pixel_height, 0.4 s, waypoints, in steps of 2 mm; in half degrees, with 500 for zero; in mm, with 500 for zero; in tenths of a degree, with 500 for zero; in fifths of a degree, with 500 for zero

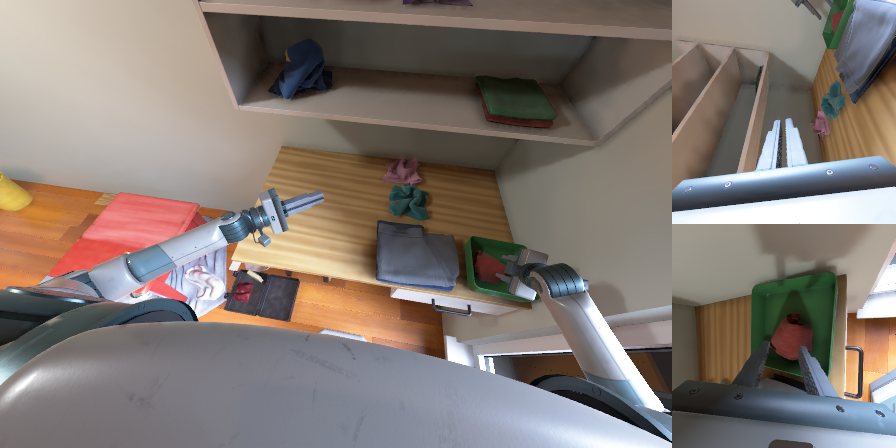R 563 714 274, 28 84 46, -29 53 -80, 52. L -53 540 434, 89 5 45, 7 97 -24, 8. Base. Head 10 58. Camera 1642, 0 85 53, 100 0 0

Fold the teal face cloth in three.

R480257475487460495500 L318196551500500500501
